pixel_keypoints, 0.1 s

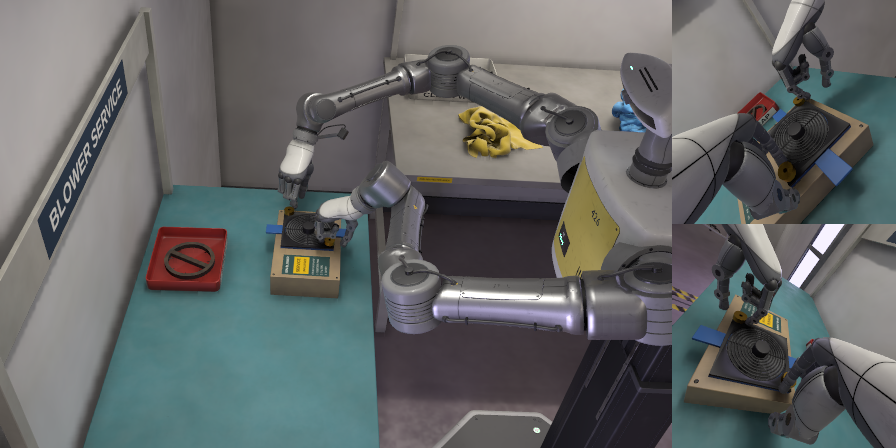R -96 -63 1700, -6 76 65, -40 58 -71, 16, tips 15 26 134, 17 71 135, 7 47 80, -11 43 71. L -5 36 1595, -6 76 65, 97 19 -13, 20, tips 15 -27 134, 16 -79 136, 7 -47 80, -11 -44 71. Base. Camera 1162, 6 -75 -65

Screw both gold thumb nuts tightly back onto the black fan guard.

R465409495466460497459475494t500499500i499506501m500500500r500500500 L504459505507519505494516505t500500500i501506499m500500500r500500500 B500500500
